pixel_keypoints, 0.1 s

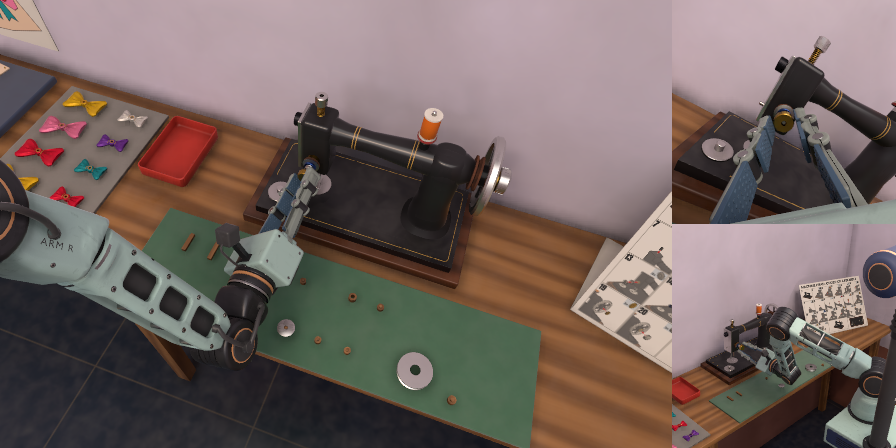R -56 -64 765, 32 -78 53, 70 -18 -69, 29. Base. Camera 750, 6 -54 -84

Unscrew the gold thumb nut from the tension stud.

R436528501453446504477433496 B500500500
